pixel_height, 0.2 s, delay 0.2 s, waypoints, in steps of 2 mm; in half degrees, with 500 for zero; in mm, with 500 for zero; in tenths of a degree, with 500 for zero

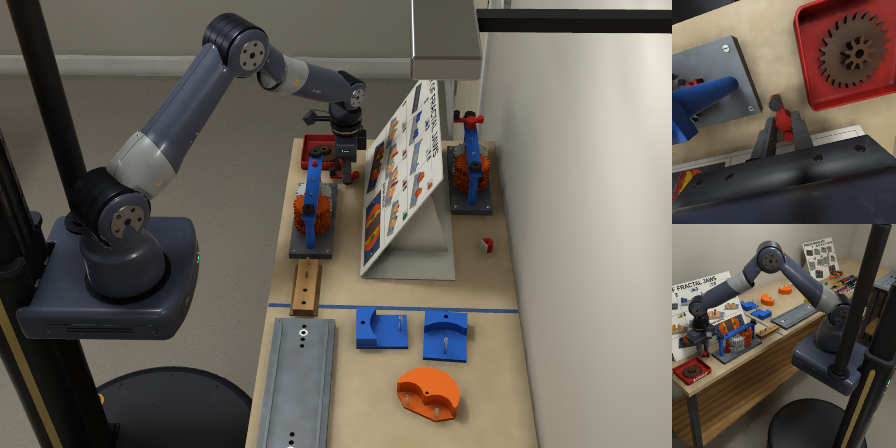R -3 1195 1516, 0 100 1, 3 -1 100, 23. Base. Camera 2022, -2 67 75, 100 2 0

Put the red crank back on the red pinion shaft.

R346165423499500500490 B500500500
